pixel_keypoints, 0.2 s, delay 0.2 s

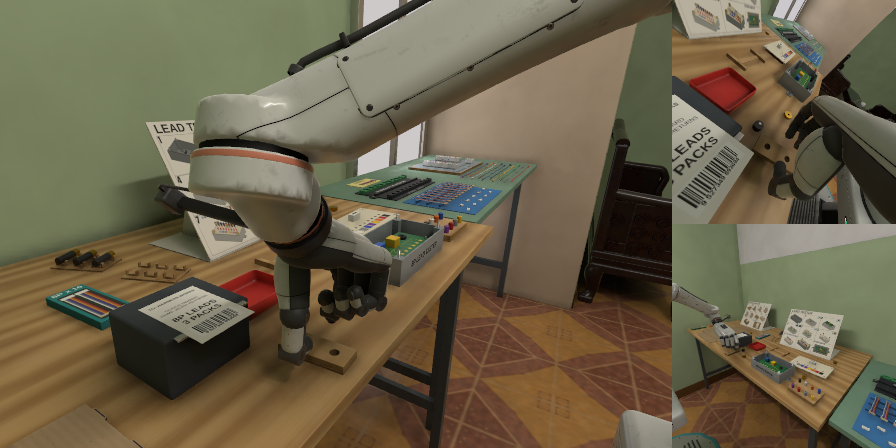R -21 144 497, -1 93 36, 45 -32 83, 31, tips 23 30 156, 23 102 157, 9 62 105, -14 57 91, -31 56 84. Base. Camera 317, 2 -95 -31

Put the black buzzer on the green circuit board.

R482531496474674500491645493t500501500i500500500m500500500r500500504l501500501 B500500500
